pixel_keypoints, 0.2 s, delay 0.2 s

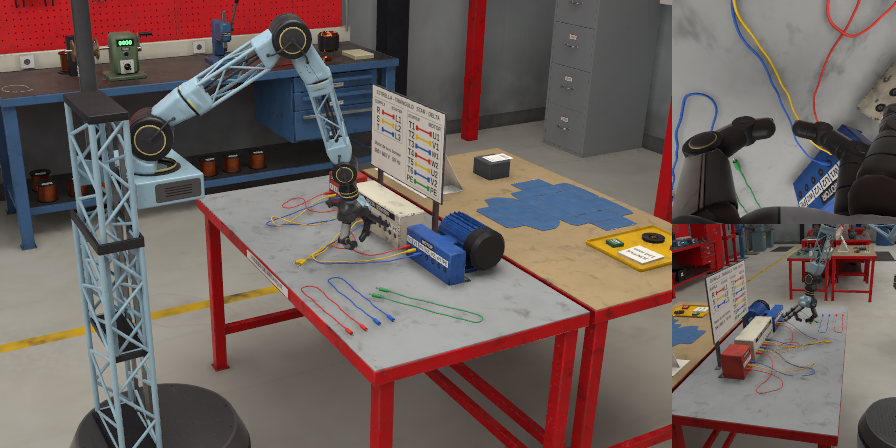R 75 64 2857, 17 86 48, 61 -48 63, 20, tips 0 -23 158, 30 125 157, 0 21 160, -30 124 157. Camera 1222, 0 -93 -38

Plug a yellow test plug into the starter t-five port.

R492475509493525508501523501t500500500i500500500m500500500r500500500
